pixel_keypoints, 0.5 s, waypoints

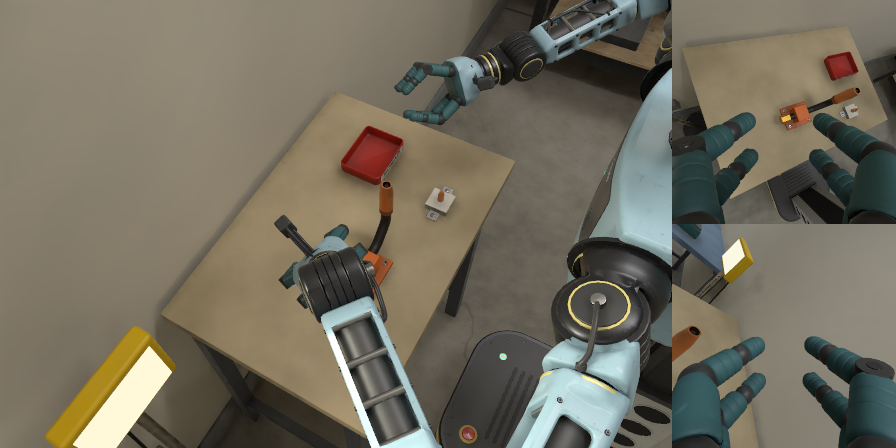R 131 -217 1071, -92 38 -7, -33 -86 -39, 33, tips 19 -24 131, 19 25 131, -19 25 131, -19 -25 131. L -21 56 872, -9 -5 99, 74 -67 4, 48, tips 19 32 131, 19 -32 131, -19 -32 131, -19 32 131. Base. Camera 1904, -6 -54 -84

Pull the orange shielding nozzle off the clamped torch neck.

R635259526590334533586311514t500501500i500498500m500498500r500502500 L514570674525507638485535646t500502500i500498500m500498500r500502500 B500500500
